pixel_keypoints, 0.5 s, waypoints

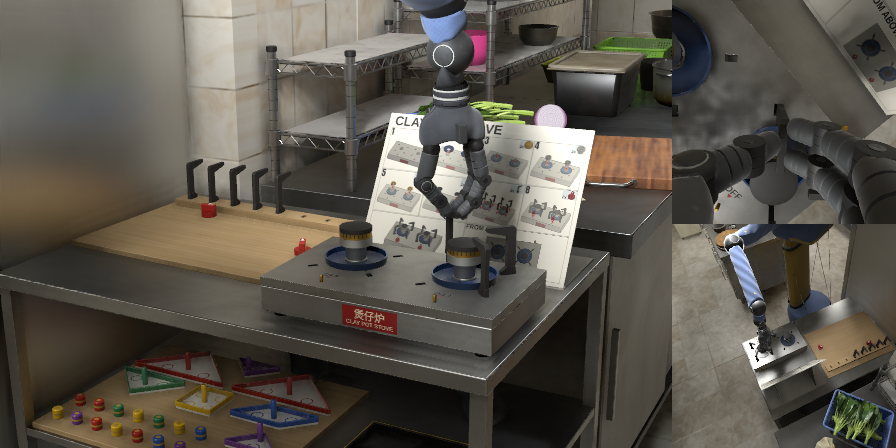R 199 -32 1761, 6 93 36, 96 -15 24, 3, tips 0 -14 176, 15 12 178, -15 11 178. Base. Camera 1450, -2 -96 -29

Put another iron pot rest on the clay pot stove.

R614370497609472499618469498t500513494i500490496m500489496 B500500500
